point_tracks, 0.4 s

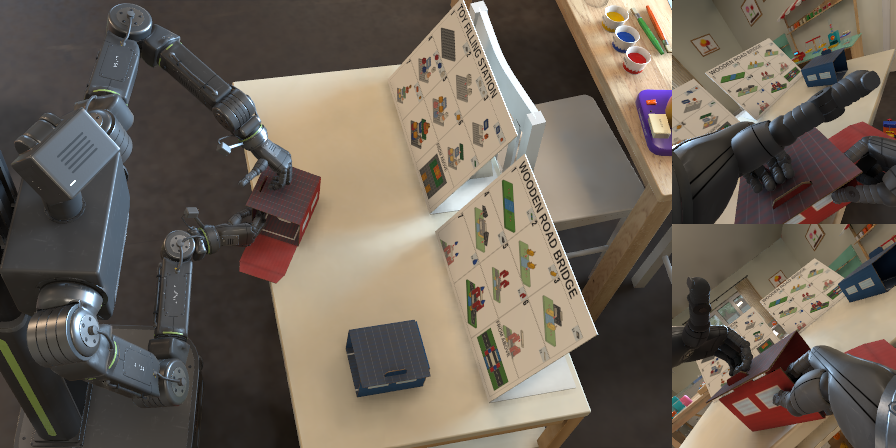R -177 -33 1962, 40 -65 65, 91 36 -19, 0, tips 12 36 104, 18 44 105, 5 44 105, -9 36 47, -18 35 43. L -135 -78 1945, -5 74 67, -95 -24 19, 19, tips 103 -1 27, 16 -32 94, 4 -33 92, -8 -32 89, -22 -37 83. Base. Camera 1680, 7 -55 -83
0: (229.7, 244.1, 1.885)
1: (251.2, 206.5, 1.964)
2: (259.3, 209.7, 1.960)
3: (0.012, 0.036, 0.104)
4: (0.018, 0.044, 0.105)
5: (0.005, 0.044, 0.105)
6: (-0.009, 0.036, 0.047)
7: (-0.018, 0.035, 0.043)
10: (273.9, 144.3, 1.864)
11: (265.4, 185.6, 1.949)
12: (282.0, 189.7, 1.942)
13: (0.103, -0.001, 0.027)
14: (0.016, -0.032, 0.094)
15: (0.004, -0.033, 0.092)
16: (-0.008, -0.032, 0.089)
17: (-0.022, -0.037, 0.083)
base: (0.000, 0.000, 0.000)

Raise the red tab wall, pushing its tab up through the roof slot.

0: (229.7, 244.3, 1.886)
1: (251.3, 206.8, 1.966)
2: (259.3, 210.1, 1.962)
3: (0.015, 0.072, 0.080)
4: (0.016, 0.025, 0.095)
5: (0.003, 0.023, 0.090)
6: (-0.009, 0.035, 0.047)
10: (273.8, 146.4, 1.871)
11: (265.4, 187.5, 1.956)
12: (281.8, 191.6, 1.948)
13: (0.103, -0.001, 0.026)
14: (0.017, -0.032, 0.093)
15: (0.004, -0.034, 0.092)
16: (-0.008, -0.031, 0.088)
17: (-0.017, -0.035, 0.082)
